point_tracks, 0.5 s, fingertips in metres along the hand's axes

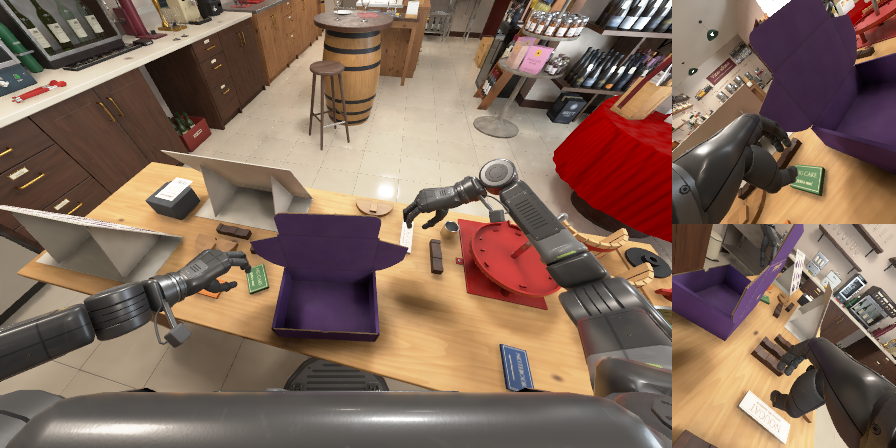R 239 1 654, -16 59 79, -98 -19 -6, 31, tips 15 24 124, 24 70 125, 6 70 125, -10 41 66, -21 39 59. L -242 129 556, 19 36 91, -54 82 -21, 29, tips 15 -24 124, 24 -68 125, 6 -69 125, -10 -40 66, -21 -39 60. Base. Head 0 52. Camera 1464, 0 -62 -78
0: (438.5, 194.8, 0.559)
1: (425.2, 224.9, 0.655)
2: (408.4, 221.6, 0.652)
3 thumb: (0.015, 0.024, 0.124)
4 index: (0.024, 0.070, 0.125)
5 middle: (0.006, 0.070, 0.125)
6 ring: (-0.010, 0.041, 0.066)
7 little: (-0.021, 0.039, 0.059)
10: (202.2, 266.0, 0.447)
11: (231.3, 283.7, 0.551)
12: (243.8, 266.5, 0.561)
13 thumb: (0.015, -0.024, 0.124)
14 index: (0.024, -0.068, 0.125)
15 middle: (0.006, -0.069, 0.125)
16 ring: (-0.010, -0.040, 0.066)
17 little: (-0.021, -0.039, 0.060)
base: (0.000, 0.000, 0.000)
head: (0.000, 0.900)

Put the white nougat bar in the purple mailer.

0: (426.4, 189.1, 0.623)
1: (426.1, 219.3, 0.711)
2: (402.2, 214.3, 0.723)
3 thumb: (0.015, 0.012, 0.124)
4 index: (0.024, 0.082, 0.125)
5 middle: (0.006, 0.082, 0.125)
6 ring: (-0.010, 0.040, 0.066)
7 little: (-0.021, 0.040, 0.059)
10: (202.4, 265.8, 0.447)
11: (231.5, 283.4, 0.552)
12: (243.8, 266.4, 0.562)
